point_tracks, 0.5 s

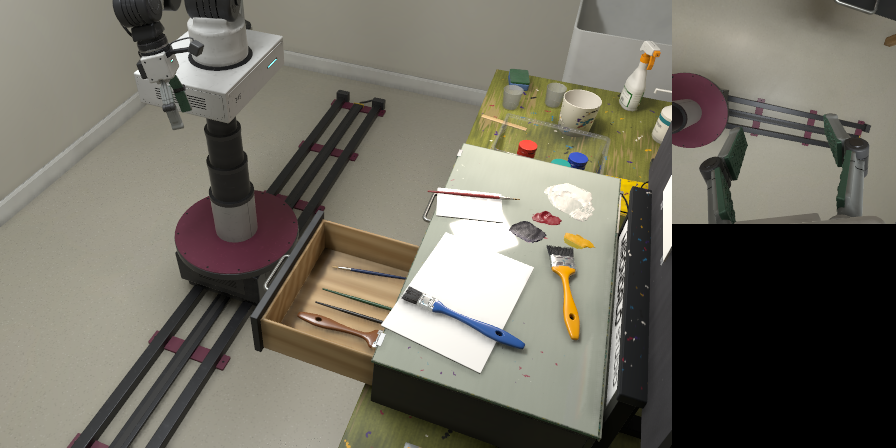R -350 -245 1360, 22 80 56, 1 57 -82, 82. Camera 1051, 1 -73 -68
0: (160.9, 65.4, 1.293)
1: (185.3, 106.1, 1.402)
2: (176.3, 125.2, 1.318)

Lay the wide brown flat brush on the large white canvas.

0: (195.7, 107.3, 1.245)
1: (226.0, 149.1, 1.333)
2: (218.5, 163.8, 1.273)
